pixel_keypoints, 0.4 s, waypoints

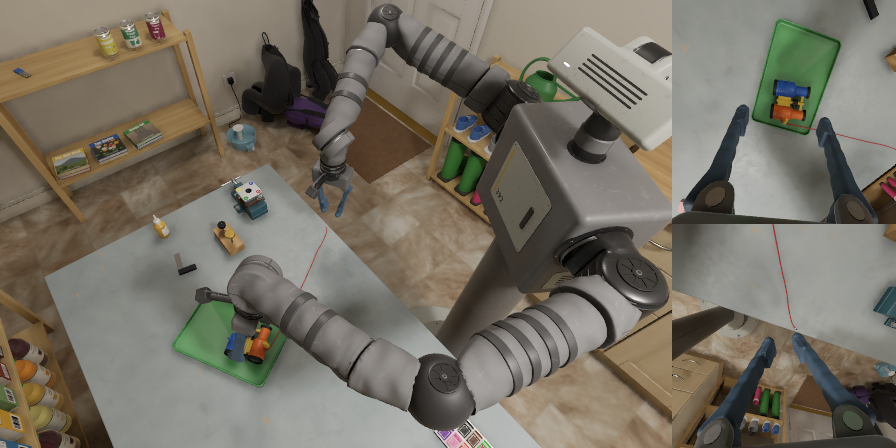R -11 -44 1108, -2 59 80, -93 -31 21, 26. L -198 236 880, -24 53 81, 24 -77 58, 107. Camera 1003, 2 -60 -80

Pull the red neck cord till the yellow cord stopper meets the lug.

done
